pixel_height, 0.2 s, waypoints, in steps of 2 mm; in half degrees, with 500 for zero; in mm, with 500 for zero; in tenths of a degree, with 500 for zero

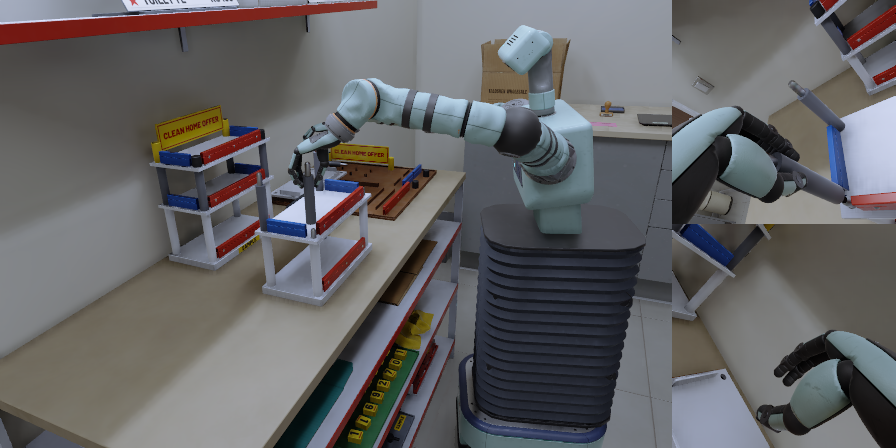R -96 455 1665, -41 91 0, -91 -41 -2, 32, tips 12 17 104, 18 62 105, 3 62 106. L -72 339 988, -13 99 -2, 99 13 8, 13, tips 13 -26 104, 18 -49 105, 4 -54 105. Base. Camera 1507, -2 40 91, 100 5 0

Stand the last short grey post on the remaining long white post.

R313148526500500500499t500499500i500500500m500500500 L309182583500500500488t501486495i499507498m500507497 B500500500
